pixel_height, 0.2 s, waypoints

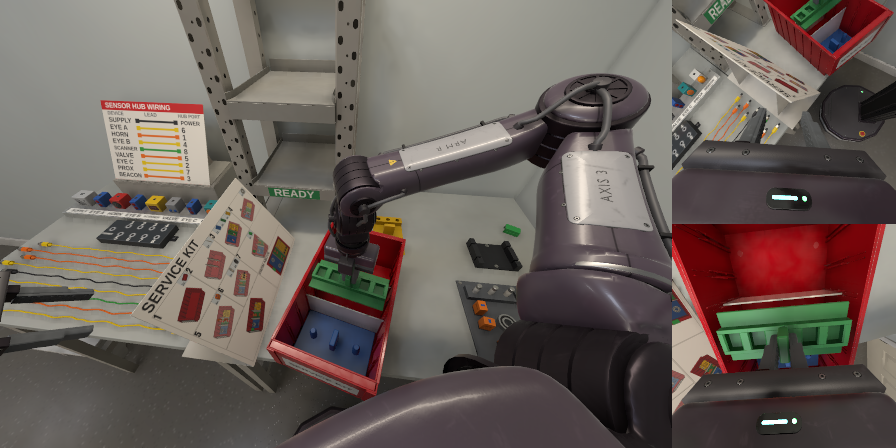R 35 490 303, 1 100 0, 94 -1 -34, 14. L -388 340 146, 46 77 45, 46 23 -86, 50. Base. Head -24 45. Camera 645, 0 71 70, 100 0 0

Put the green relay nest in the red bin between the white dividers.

R348282127500499501486 L079312305500500500500 E501500
